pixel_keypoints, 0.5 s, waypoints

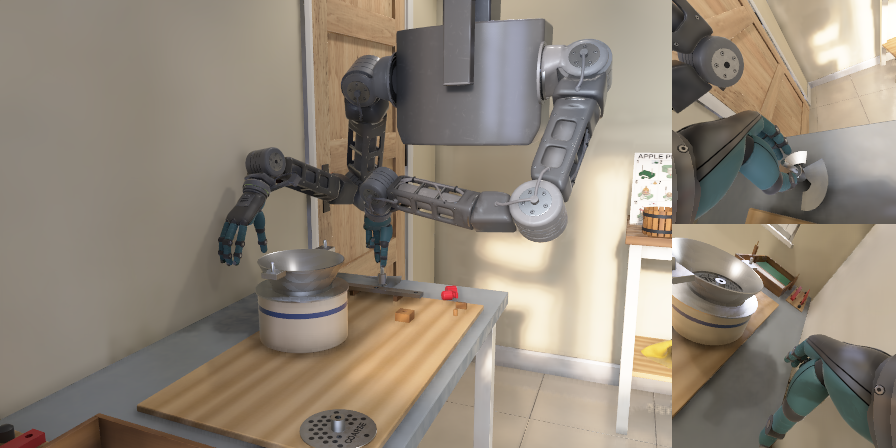R -197 68 1328, 2 98 19, -45 18 -87, 96, tips 15 -12 123, 21 106 124, 4 106 125, -13 107 122. L 116 88 1460, 3 98 19, 4 19 -98, 28, tips 15 -25 124, 24 -68 126, 6 -68 125, -10 -40 66. Base. Camera 449, -2 -98 -19

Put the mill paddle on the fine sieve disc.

R410465500 L544506505546580503544571508t500500500m500500500r500500500 B500500500
